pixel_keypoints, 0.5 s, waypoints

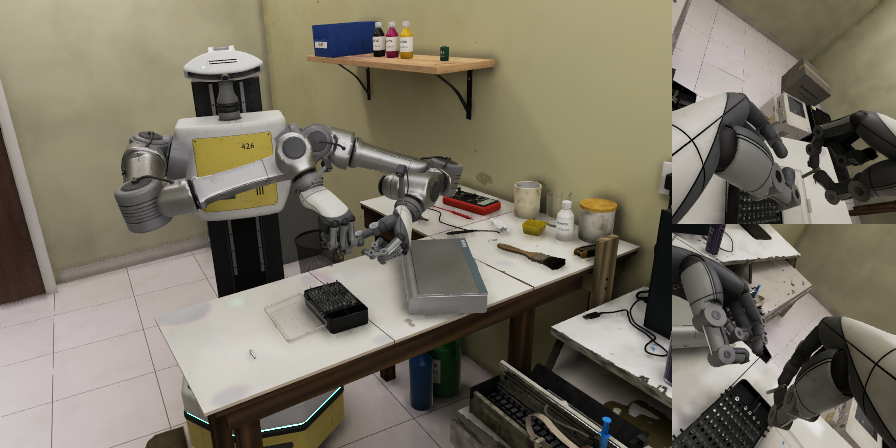R 6 62 1192, 6 93 36, 66 23 -71, 0, tips 18 39 122, 20 58 123, 7 48 70, -11 46 62. L 54 53 1213, -90 40 -14, -37 -59 72, 4, tips 17 -36 122, 19 -66 124, 7 -46 80, -11 -43 71. Base. Camera 649, -6 -93 -36

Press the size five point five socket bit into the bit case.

R500438489t499504498i500496498m500499500r500500500 L580491438528528470531538468t500499500i500501500m500500500r500500500 B500500500
